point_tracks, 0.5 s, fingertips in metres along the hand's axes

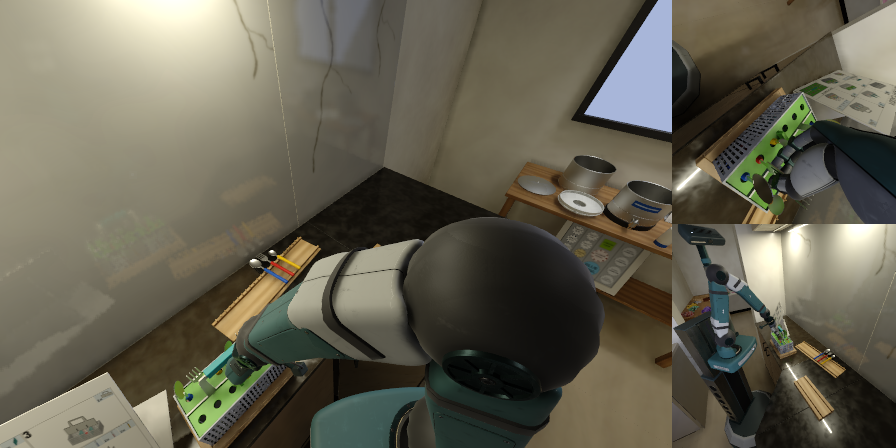R -183 302 604, 4 15 99, -73 67 -8, 7, tips 16 37 125, 24 61 126, 7 56 125. Base. Camera 820, 0 -72 -69
0: (235.2, 374.0, 0.485)
1: (261.2, 348.2, 0.605)
2: (252.5, 356.4, 0.603)
3 thumb: (0.016, 0.037, 0.125)
4 index: (0.024, 0.061, 0.126)
5 middle: (0.007, 0.056, 0.125)
base: (0.000, 0.000, 0.000)

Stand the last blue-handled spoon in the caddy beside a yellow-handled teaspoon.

0: (232.4, 370.4, 0.473)
1: (260.4, 343.9, 0.593)
2: (249.9, 353.9, 0.590)
3 thumb: (0.015, 0.033, 0.124)
4 index: (0.024, 0.060, 0.125)
5 middle: (0.007, 0.060, 0.125)
